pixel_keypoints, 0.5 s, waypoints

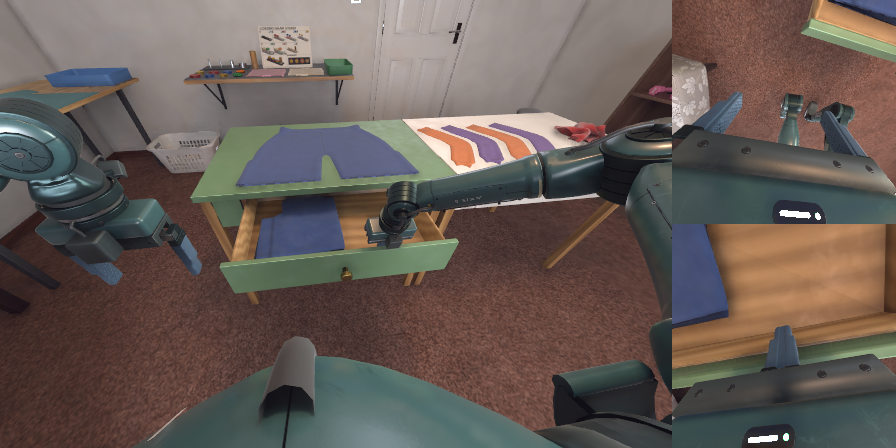R 126 61 622, -4 52 86, 99 -11 11, 0. L -286 73 352, 0 73 69, 99 -10 11, 110. Base. Head -9 43. Camera 556, 0 -73 -68

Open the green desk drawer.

R558506475543541477549540478 L263481499362560498273575499 B500500500 E499501
